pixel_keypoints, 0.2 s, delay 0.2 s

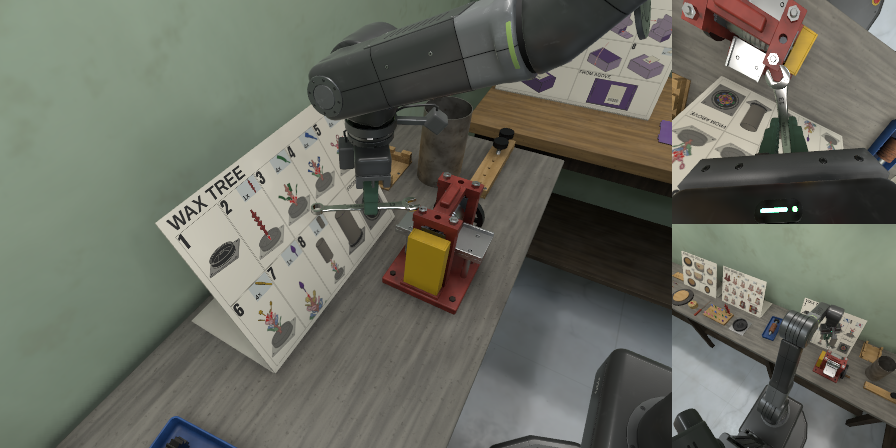R 54 -34 652, 5 72 70, 1 70 -72, 13. Camera 626, -5 -72 -69

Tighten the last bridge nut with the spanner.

R570319543567415529564425547
